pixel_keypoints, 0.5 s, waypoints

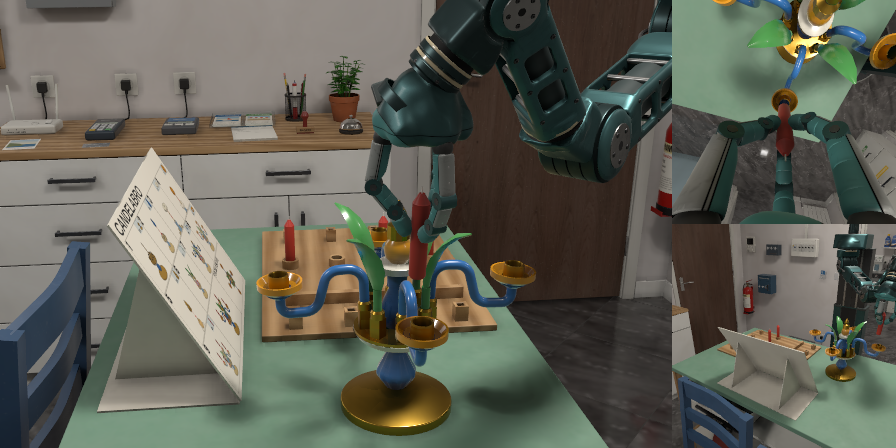R 87 -1 808, 0 93 36, 99 3 -10, 12, tips 0 -13 152, 13 7 152, -13 8 152. Base. Camera 571, -1 -95 -32

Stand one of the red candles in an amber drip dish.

R594386502571549502607551502t500522487i471484478m530483477 B500500500
